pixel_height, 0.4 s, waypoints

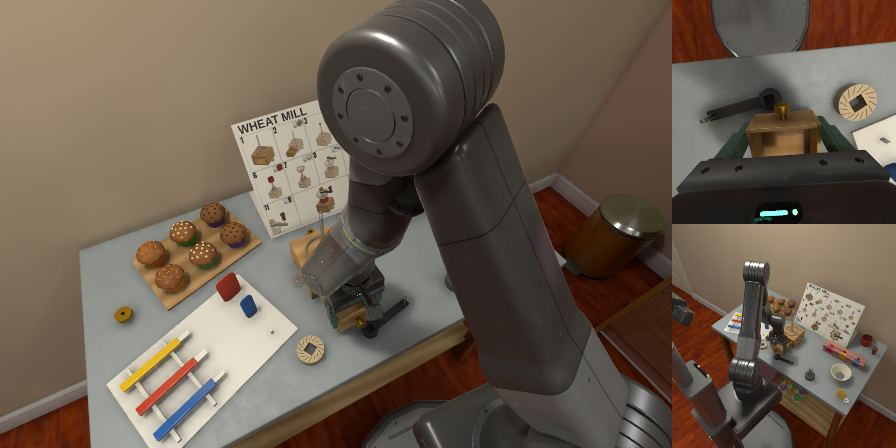R 30 713 320, 4 100 -8, -89 0 -45, 90. Base. Camera 764, -1 79 62, 100 1 0

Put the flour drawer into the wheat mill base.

R350305046505500503490 B500500500
